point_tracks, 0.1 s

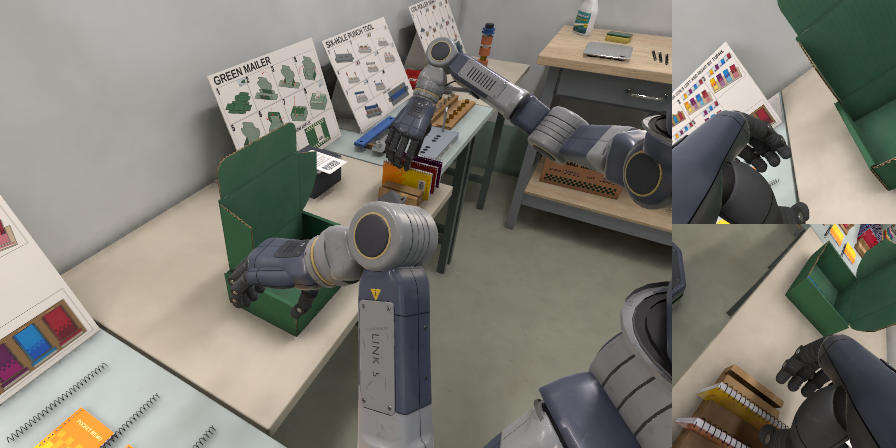R 175 -154 1049, -9 72 69, -51 56 -65, 44, tips 15 17 124, 21 76 125, 4 76 125, -13 77 121, -27 79 110. L -81 102 604, -22 72 66, 87 45 -21, 47, tips 15 -16 124, 21 -77 125, 4 -77 125, -12 -78 121, -27 -80 110. Base. Camera 1402, 0 -81 -59
0: (420.0, 112.9, 0.966)
1: (414.2, 151.9, 1.069)
2: (403.3, 164.4, 1.028)
3: (0.015, 0.017, 0.124)
4: (0.021, 0.076, 0.125)
5: (0.004, 0.076, 0.125)
6: (-0.013, 0.077, 0.121)
7: (-0.027, 0.079, 0.110)
10: (288.9, 236.2, 0.525)
11: (296.1, 310.2, 0.597)
12: (255.2, 286.3, 0.611)
13: (0.015, -0.016, 0.124)
14: (0.021, -0.077, 0.125)
15: (0.004, -0.077, 0.125)
16: (-0.012, -0.078, 0.121)
17: (-0.027, -0.080, 0.110)
base: (0.000, 0.000, 0.000)

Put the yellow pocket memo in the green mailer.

0: (419.4, 119.1, 0.977)
1: (413.0, 158.0, 1.078)
2: (403.7, 168.8, 1.042)
3: (0.015, 0.021, 0.124)
4: (0.021, 0.071, 0.125)
5: (0.004, 0.071, 0.125)
6: (-0.013, 0.073, 0.121)
7: (-0.027, 0.076, 0.110)
10: (288.8, 236.3, 0.525)
11: (296.2, 310.1, 0.597)
12: (255.2, 286.3, 0.611)
